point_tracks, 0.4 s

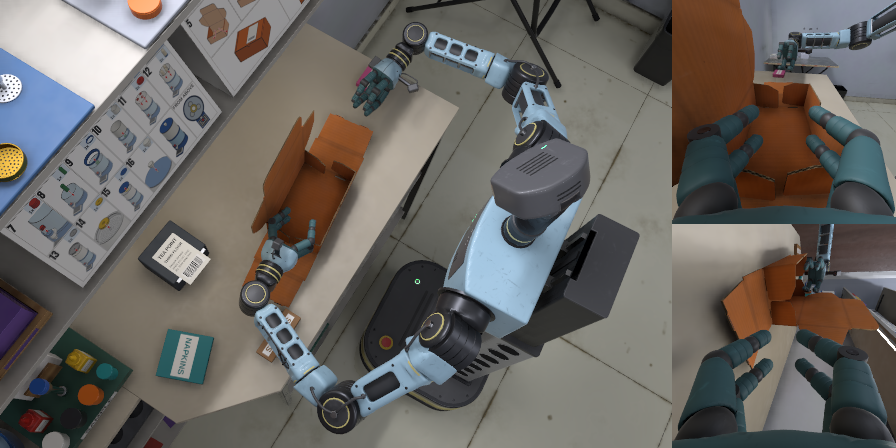R 68 -308 1599, -62 78 -3, -12 -13 -98, 25, tips 18 -21 131, 19 21 131, -19 21 131, -19 -21 131. L -89 -4 1481, 42 -77 48, 90 42 -12, 51, tips 19 33 131, 19 -34 132, -19 -32 131, -19 34 131. Base. Camera 1491, 5 -33 -94
0: (390.1, 67.7, 1.603)
1: (361.9, 106.4, 1.621)
2: (360.7, 100.8, 1.577)
3: (0.018, -0.021, 0.131)
4: (0.019, 0.021, 0.131)
5: (-0.019, 0.021, 0.131)
6: (-0.019, -0.021, 0.131)
10: (274.3, 261.5, 1.424)
11: (310.9, 227.4, 1.477)
12: (284.4, 215.1, 1.485)
13: (0.019, 0.033, 0.131)
14: (0.019, -0.034, 0.132)
15: (-0.019, -0.032, 0.131)
16: (-0.019, 0.034, 0.131)
base: (0.000, 0.000, 0.000)

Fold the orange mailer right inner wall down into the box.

0: (389.2, 67.1, 1.609)
1: (361.3, 105.8, 1.628)
2: (359.9, 100.2, 1.584)
10: (275.0, 263.1, 1.433)
11: (311.4, 228.8, 1.485)
12: (284.9, 216.4, 1.492)
13: (0.019, 0.034, 0.131)
14: (0.019, -0.033, 0.132)
15: (-0.019, -0.032, 0.132)
16: (-0.019, 0.037, 0.131)
